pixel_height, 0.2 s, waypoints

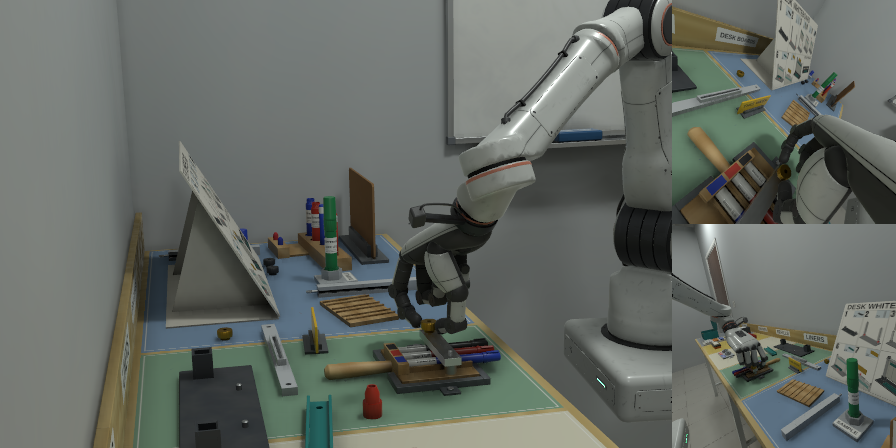R 126 443 1283, -1 100 -1, -43 0 90, 14, tips 17 41 155, 33 89 157, 9 63 98, -14 59 88, -31 58 80. Base. Camera 483, -1 21 98, 100 3 0

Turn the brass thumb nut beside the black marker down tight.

R429329040500500499486t496512498i504488497m500500498r500500500l501500499 B500500500
